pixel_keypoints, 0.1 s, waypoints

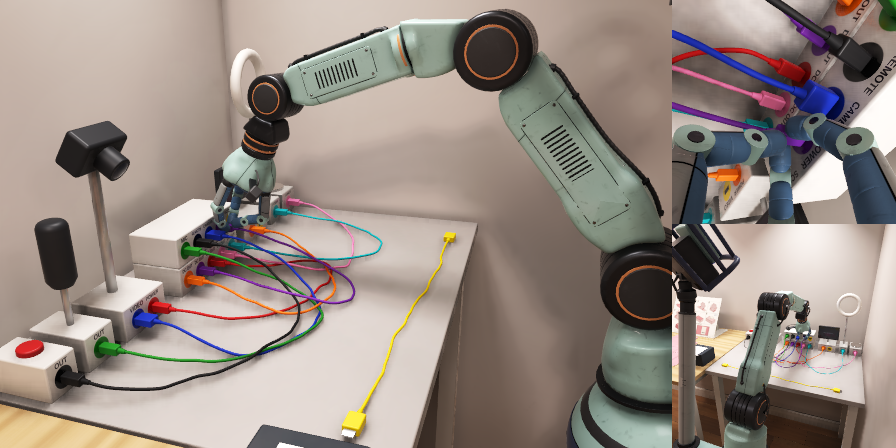R -188 0 1056, -37 82 44, -88 -47 12, 5, tips 0 -7 134, 12 3 146, -12 3 146. Base. Camera 446, -2 -94 -35

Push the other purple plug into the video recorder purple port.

R417413500403504500389493500t500499500i506503499m494504499 B500500500
